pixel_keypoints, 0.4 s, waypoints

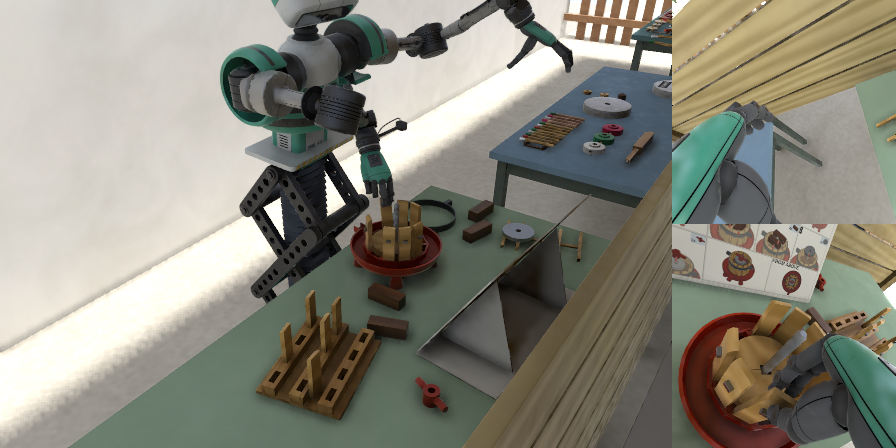R 134 -64 1590, 14 84 53, 20 50 -84, 5, tips 15 35 124, 24 55 126, 6 55 125, -10 44 56, -22 42 51. L 574 -435 1655, 3 85 52, -95 -14 28, 96, tips 15 32 111, 21 -125 111, 4 -125 113, -12 -126 108, -30 -122 88. Base. Camera 1695, -3 -86 -52

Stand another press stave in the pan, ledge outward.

R549406505550463502551468506t504526490i497487494m500488493r500499500l500500500 L707205500t500500500i500500500m500500499r500499500l500500500 B500500500
